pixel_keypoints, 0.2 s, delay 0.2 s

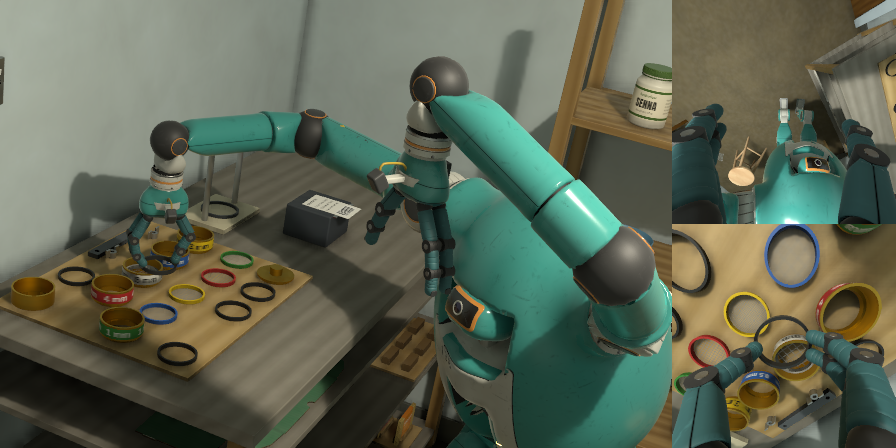R -335 62 2032, -15 91 39, -92 1 -38, 47, tips 0 -33 145, 12 32 146, -12 32 146. L 90 44 1405, -16 91 39, -54 -41 74, 126, tips 0 75 145, 12 -74 147, -12 -74 147. Base. Camera 1774, 15 -91 -39

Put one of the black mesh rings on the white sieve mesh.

R315452518323536516296537519t500507499i500495499m500494499 L584422500 B500500500
